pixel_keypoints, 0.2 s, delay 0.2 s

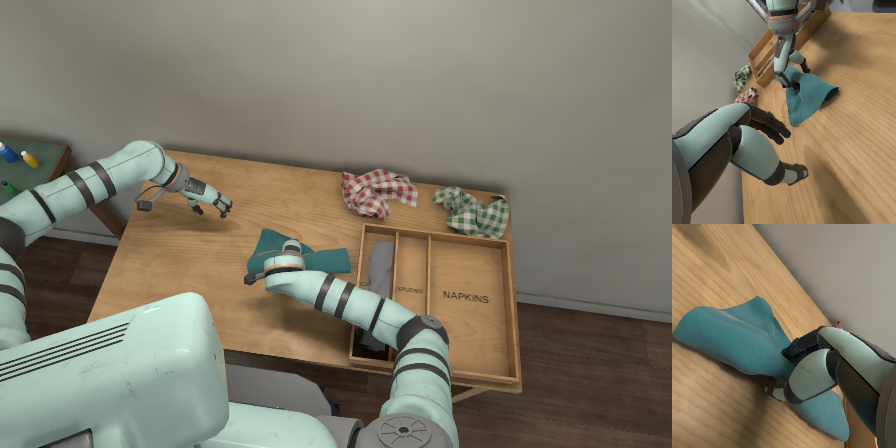R -107 94 1043, -3 47 88, 12 -88 47, 22, tips 13 22 105, 18 57 105, 3 57 105. L -290 -27 1006, -4 46 89, -100 -7 -1, 40, tips 12 -13 105, 17 -65 105, 3 -66 105. Base. Camera 985, 3 -47 -88

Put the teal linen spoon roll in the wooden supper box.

R452525500453571498457542501t500496500i500505500m500504500 L363439500364480500386482500t500501500i500500500m500500500
